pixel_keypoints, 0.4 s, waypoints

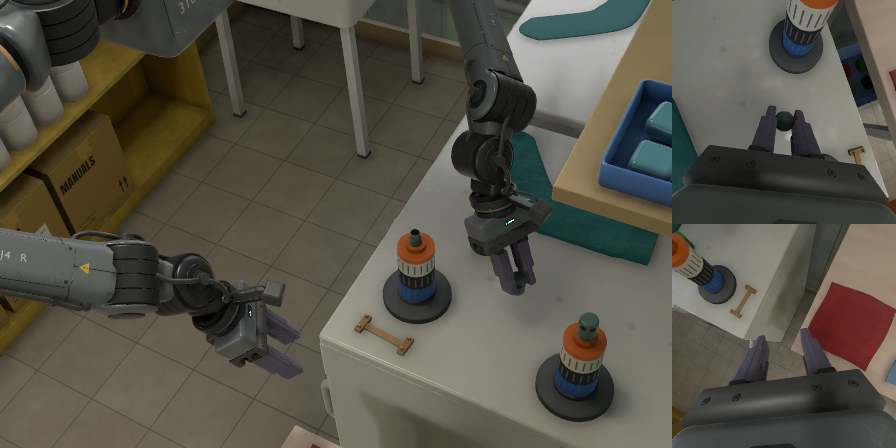R -65 175 1169, 60 49 63, 9 74 -66, 46. L 274 85 1292, 32 87 37, -86 43 -28, 24. Base. Camera 1991, -9 -66 -75

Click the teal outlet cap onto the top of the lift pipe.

R392634500 L591413474608528477626509477 B500500500
